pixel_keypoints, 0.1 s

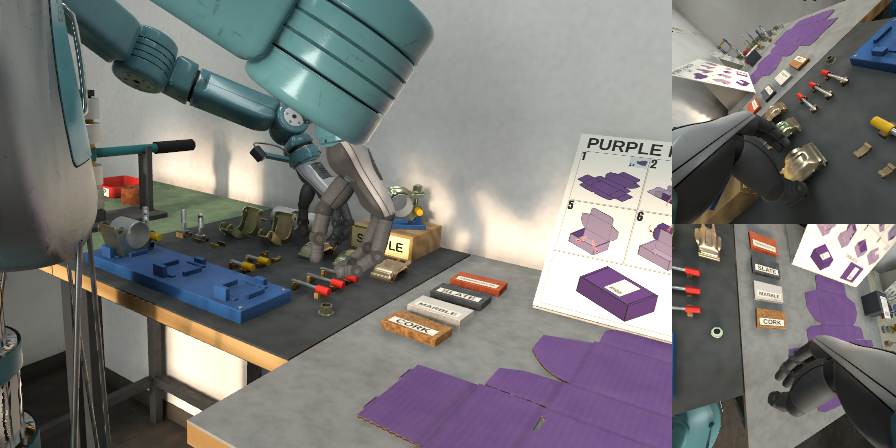R -6 41 667, -48 87 4, 87 47 16, 17, tips 15 31 124, 21 63 125, 4 63 125. L -30 20 1072, -8 96 26, -82 -21 54, 57, tips 15 -11 125, 24 -83 125, 7 -83 125. Base. Camera 335, 6 -97 -25

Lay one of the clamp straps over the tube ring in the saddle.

R543418500478539499510562500t500499500i500500500m500500500 L488431503468516503500530503t500500500i500500500m500500500 B500500500
